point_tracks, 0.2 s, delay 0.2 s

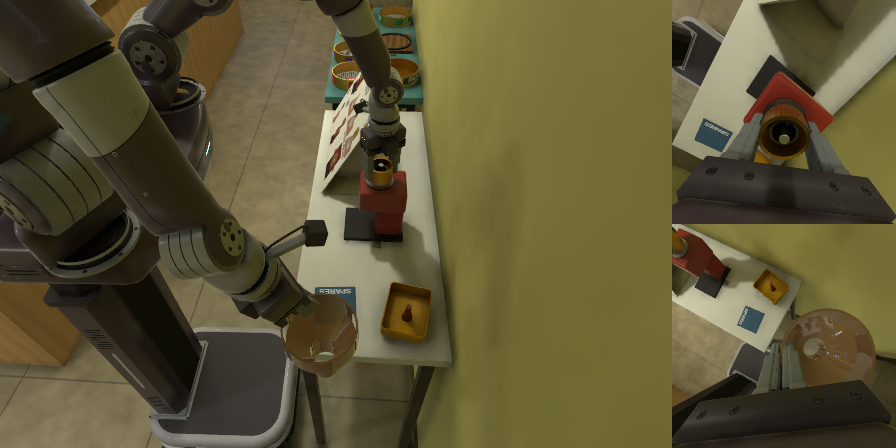R -44 113 595, 39 42 82, 55 61 -57, 6. L 109 -132 1023, 3 68 73, 92 -31 25, 58. Base. Camera 862, -3 -68 -73
0: (258.4, 275.7, 0.496)
1: (299.2, 295.8, 0.602)
2: (308.6, 308.9, 0.587)
10: (382.4, 128.0, 0.935)
11: (393.7, 165.0, 1.033)
12: (365.3, 173.8, 1.013)
base: (0.000, 0.000, 0.000)

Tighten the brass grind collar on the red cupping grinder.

0: (258.6, 275.8, 0.496)
1: (300.5, 297.5, 0.600)
2: (307.7, 307.5, 0.589)
10: (382.8, 128.0, 0.935)
11: (392.9, 172.7, 1.013)
12: (366.6, 166.0, 1.033)
